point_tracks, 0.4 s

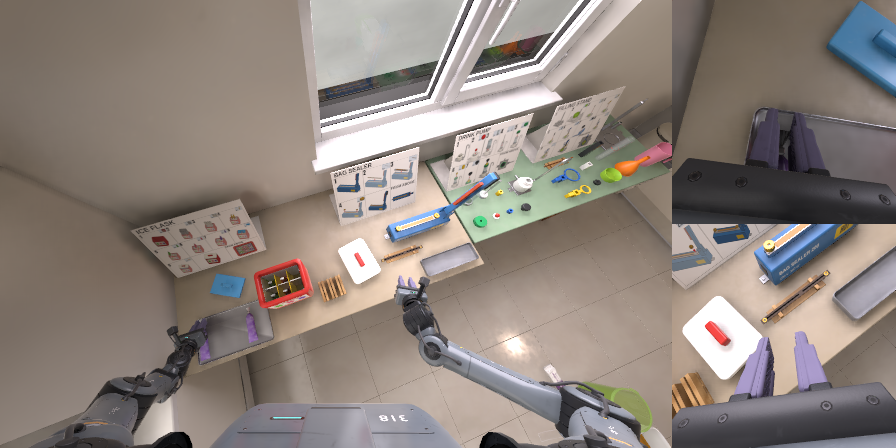R 261 215 845, 11 -31 95, 99 16 -6, 26. L -577 425 956, -19 -25 95, 95 -29 11, 16. Base. Head 0 69. Camera 1073, 0 -36 -93
0: (410.8, 300.2, 0.732)
1: (398.0, 279.0, 0.847)
2: (410.3, 281.1, 0.844)
10: (187.7, 344.1, 0.842)
11: (204.2, 321.2, 0.958)
12: (195.7, 324.1, 0.954)
base: (0.000, 0.000, 0.000)
head: (0.001, 1.199)

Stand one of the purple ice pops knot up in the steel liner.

0: (410.3, 300.1, 0.732)
1: (397.6, 278.9, 0.847)
2: (409.8, 281.0, 0.844)
10: (178.1, 350.7, 0.786)
11: (196.9, 325.9, 0.902)
12: (188.1, 328.8, 0.898)
